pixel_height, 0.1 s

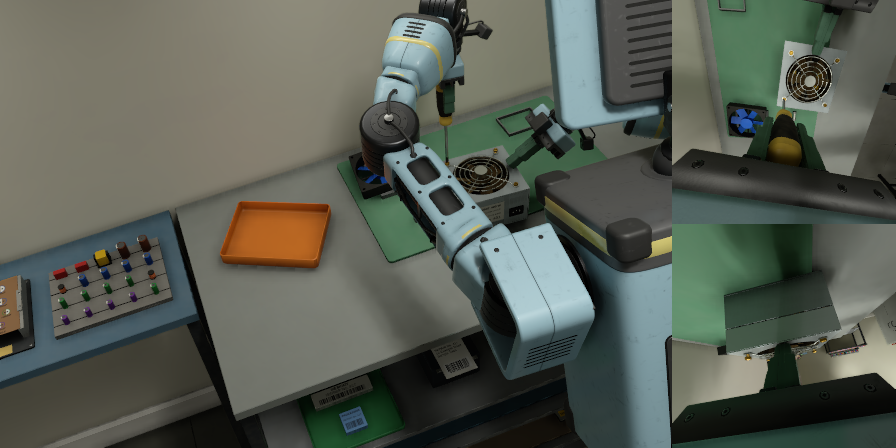R 234 1122 1231, -78 60 -19, 24 0 -97, 0. L 99 965 1256, 1 100 0, 16 0 -99, 31. Base. Camera 1235, -9 71 69, 99 13 0

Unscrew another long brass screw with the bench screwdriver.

R513163105500500498501 L446101270500559500469 B500500500
